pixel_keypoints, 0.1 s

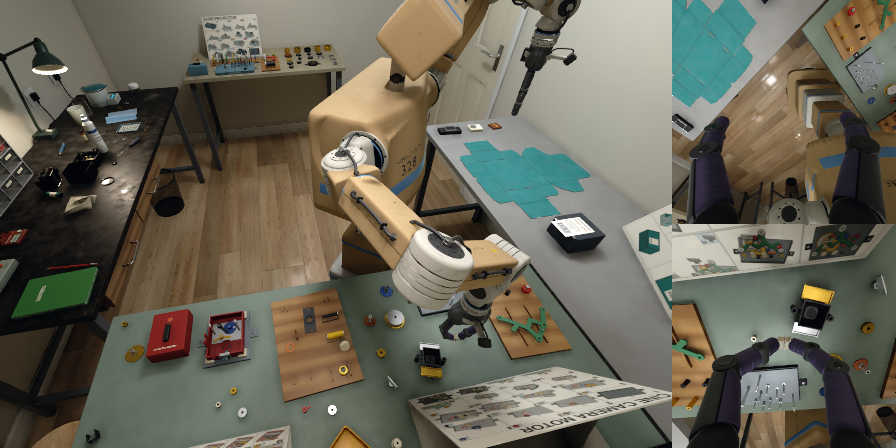R 303 281 802, 1 70 71, -100 4 -3, 9, tips 0 -13 145, 0 12 146. L 532 -360 926, 0 70 71, -49 62 -61, 126, tips 0 75 146, 0 -74 147. Base. Camera 888, -1 -70 -71

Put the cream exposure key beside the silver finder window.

R632628500622664500615664501t500523487i500464477 L699248501 B476490485
